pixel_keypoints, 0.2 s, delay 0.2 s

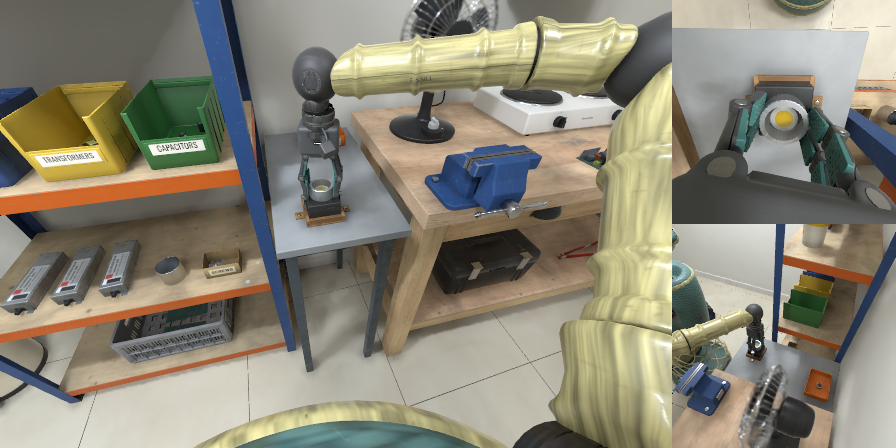R -34 -91 644, 0 74 68, -100 -3 3, 56. Base. Camera 451, 0 -74 -67

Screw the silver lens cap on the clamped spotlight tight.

R483368502494451473476432528 B500500500
